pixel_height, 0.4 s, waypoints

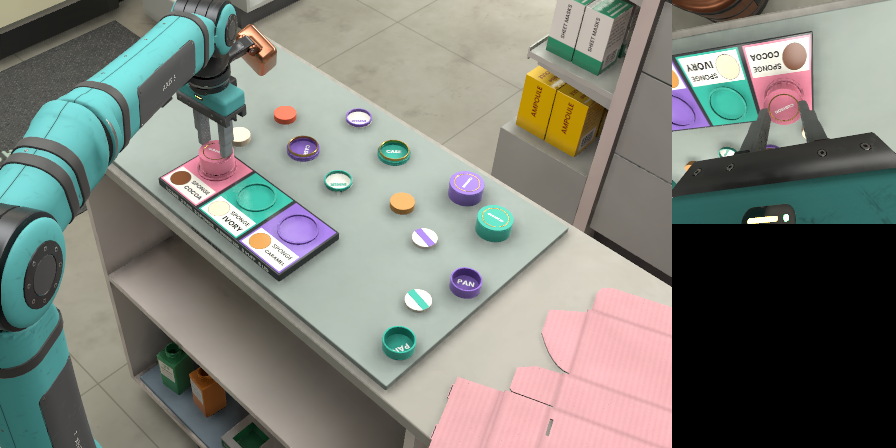R -179 929 1089, 0 100 0, -77 0 64, 41. Base. Camera 1014, 2 72 70, 100 -2 0

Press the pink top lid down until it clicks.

R215146074 B500500500
